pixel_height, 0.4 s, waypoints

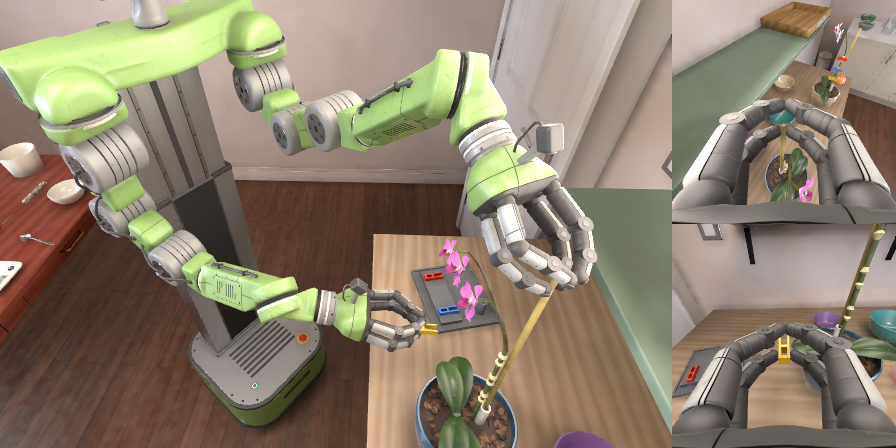R 115 622 397, 97 22 -7, -7 0 -100, 0, tips 18 -5 146, 18 8 146, -18 13 146, -18 -14 147. L 219 331 262, 32 47 -82, -93 -1 -37, 0, tips 18 7 146, 18 -6 146, -18 -10 147, -18 10 147. Base. Camera 826, -3 68 73, 100 5 0

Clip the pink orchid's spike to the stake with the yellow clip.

R429387211500500500500t500502499i500495498m500495499r500505498 L559276495t500498499i500503498m500506498r500494498
